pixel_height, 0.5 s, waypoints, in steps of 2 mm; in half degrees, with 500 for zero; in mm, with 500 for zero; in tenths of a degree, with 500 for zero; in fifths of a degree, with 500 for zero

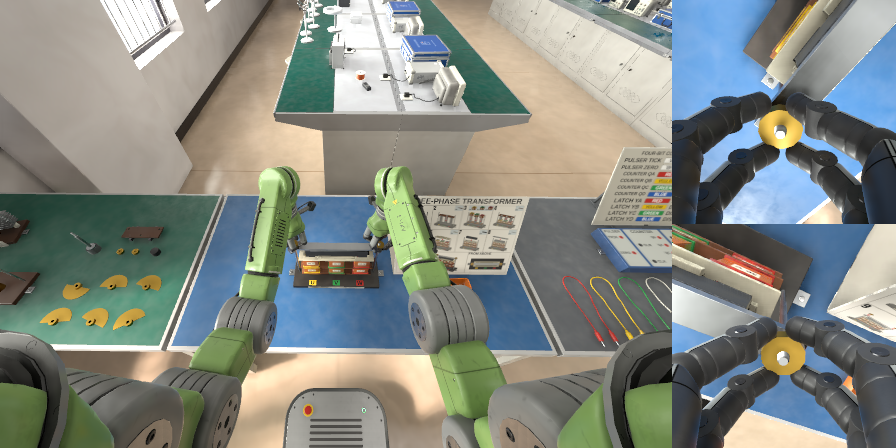R 137 662 435, 0 100 0, 91 0 42, 5, tips 18 -11 147, 18 9 147, -18 12 148, -18 -11 147. L -133 661 435, -1 100 0, 59 0 -81, 8, tips 18 8 147, 18 -16 147, -18 -10 147, -18 9 147. Base. Head 0 52. Camera 1685, 0 79 61, 100 0 0

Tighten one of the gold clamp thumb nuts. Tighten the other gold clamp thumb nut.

R379243511501593500495t500512495i500484492m500481492r500516492 L292243512500593500492t500487494i500516494m500517492r500484493 B500500500
